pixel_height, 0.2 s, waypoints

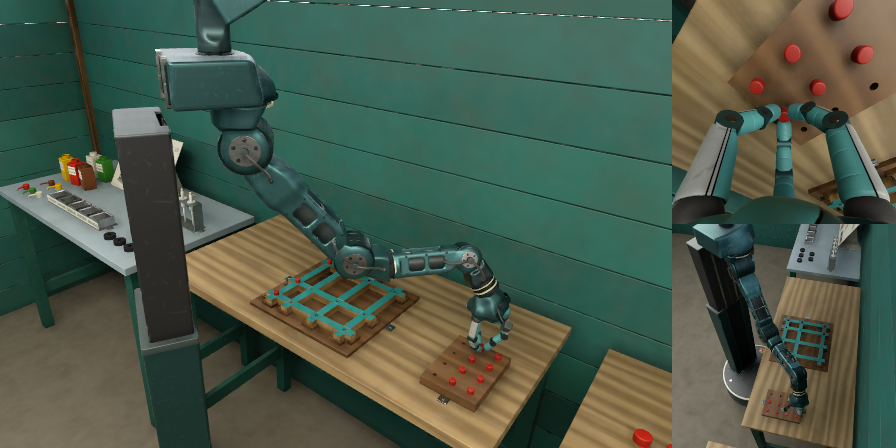R 380 791 998, 0 100 0, -94 0 35, 10, tips 0 -13 152, 12 7 152, -11 6 152. Base. Camera 836, 1 43 90, 100 -2 0

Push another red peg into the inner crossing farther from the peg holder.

R479331077500499500490t500512494i484491490m516491490 B500500500
